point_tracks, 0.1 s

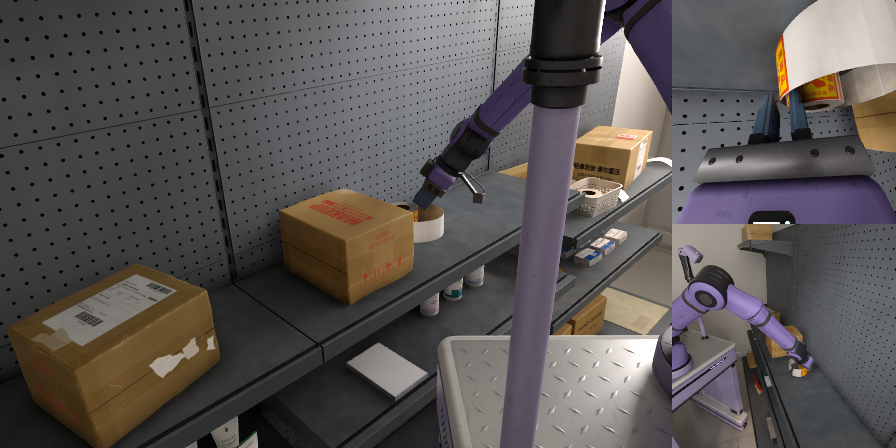R 211 -59 1213, -49 70 52, -32 41 -85, 15. Camera 517, -6 -91 -41
0: (451.3, 161.4, 1.151)
1: (422.6, 196.3, 1.228)
2: (420.1, 201.7, 1.198)

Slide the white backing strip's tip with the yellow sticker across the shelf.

0: (451.3, 161.1, 1.150)
1: (422.6, 196.3, 1.226)
2: (420.3, 201.2, 1.199)
